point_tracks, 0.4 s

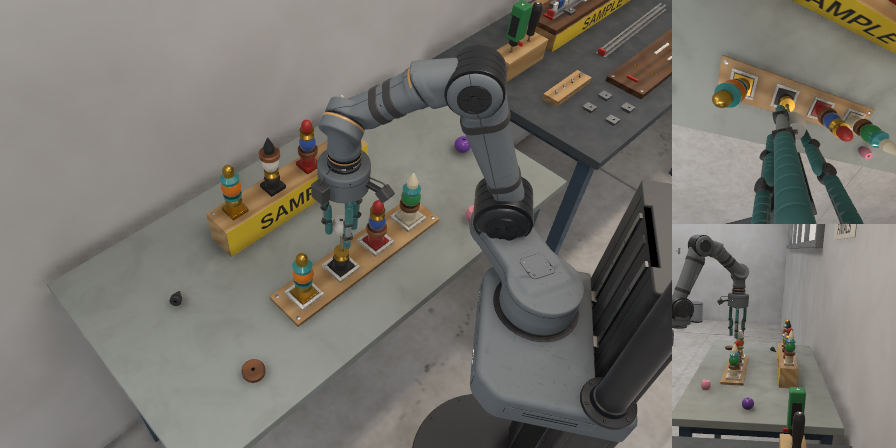R 15 15 1323, 0 65 76, -24 -74 63, 46. Base. Camera 2027, 0 -65 -76
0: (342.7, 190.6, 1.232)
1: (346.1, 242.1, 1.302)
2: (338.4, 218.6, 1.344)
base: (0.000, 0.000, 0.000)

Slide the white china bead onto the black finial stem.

0: (342.7, 194.2, 1.240)
1: (345.7, 244.5, 1.312)
2: (338.4, 222.4, 1.351)
